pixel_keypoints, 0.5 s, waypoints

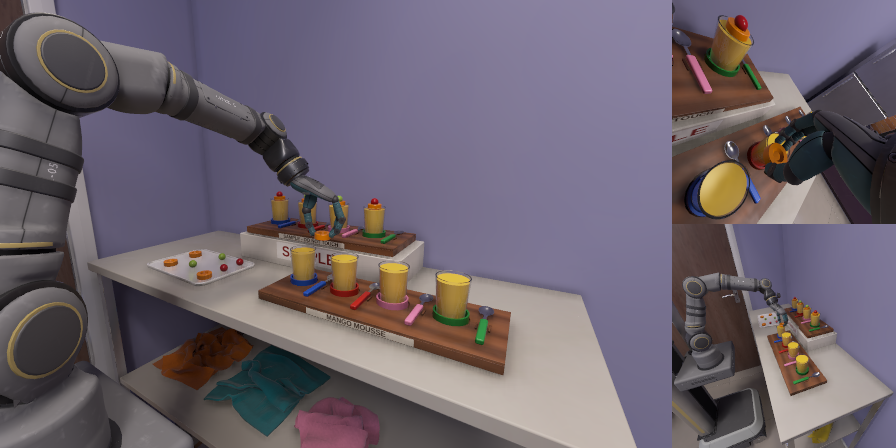R -27 14 625, 0 98 22, 98 4 -18, 26, tips 13 19 104, 20 58 105, 6 59 105. Base. Camera 283, 0 -98 -21

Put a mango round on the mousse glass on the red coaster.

R508432465500524466515526466t500506499i500497499m500498499 B500500500
